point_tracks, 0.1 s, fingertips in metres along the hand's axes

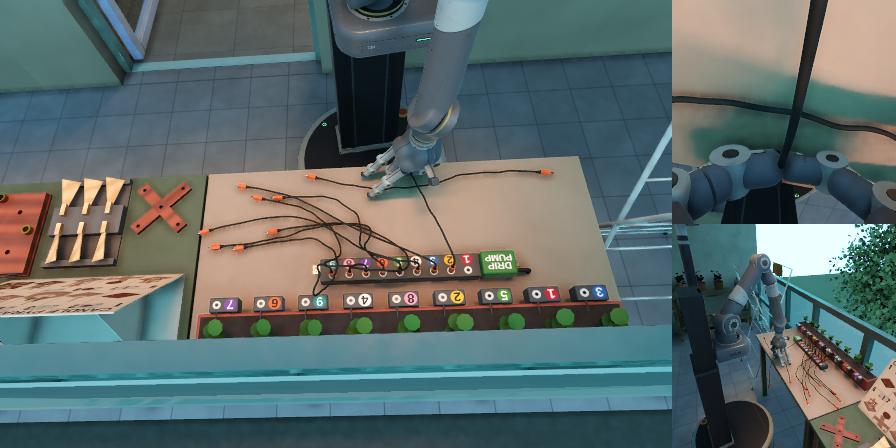R 188 -130 1137, -2 34 94, -97 24 -11, 0, tips 0 -11 157, 30 108 170, 0 6 159, -30 106 171. Base. Camera 1009, -7 -41 -91
0: (416.3, 150.2, 1.024)
1: (410.7, 172.1, 1.138)
2: (403.5, 173.8, 1.136)
3 thumb: (0.000, -0.011, 0.157)
4 index: (0.030, 0.108, 0.170)
5 middle: (0.000, 0.006, 0.159)
6 ring: (-0.030, 0.106, 0.171)
base: (0.000, 0.000, 0.000)

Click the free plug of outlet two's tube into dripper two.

0: (416.4, 150.0, 1.023)
1: (410.8, 172.0, 1.137)
2: (403.5, 173.7, 1.134)
3 thumb: (0.000, 0.003, 0.147)
4 index: (0.030, 0.102, 0.174)
5 middle: (0.000, -0.020, 0.140)
6 ring: (-0.030, 0.109, 0.170)
